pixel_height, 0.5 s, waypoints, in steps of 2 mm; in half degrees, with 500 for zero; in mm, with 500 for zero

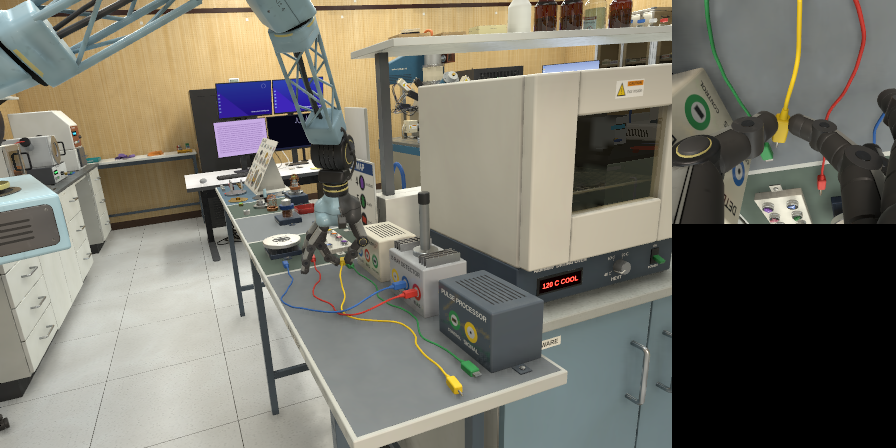R -18 390 1078, -1 99 16, -100 0 -5, 8, tips 0 -18 175, 30 94 176, 0 14 177, -30 93 176. Camera 1308, -2 27 96, 100 8 0

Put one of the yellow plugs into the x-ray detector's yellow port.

R347262459499542501492t500529485i500501500m500456472r500501500
